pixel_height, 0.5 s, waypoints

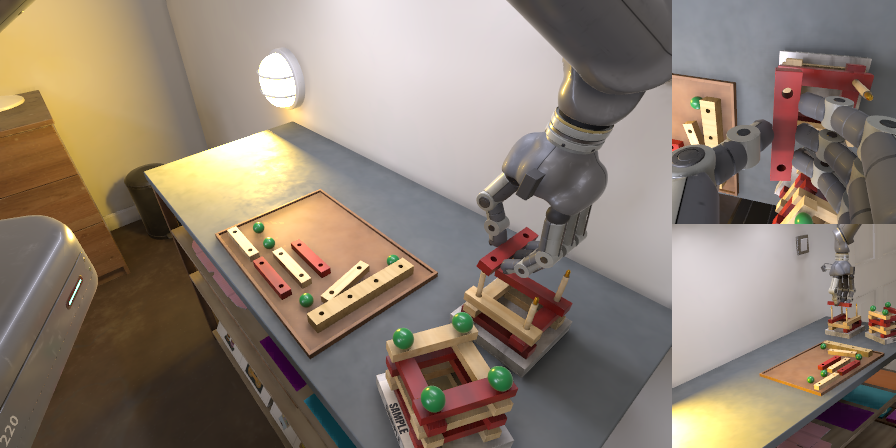R 233 372 427, -12 98 14, 61 18 -77, 17, tips 0 -21 175, 30 20 178, 0 20 178, -30 19 178. Base. Camera 531, -4 60 80, 100 6 0

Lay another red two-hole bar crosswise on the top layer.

R506247150499500501485t500511496i500495498m500494498r500493498 B500500500
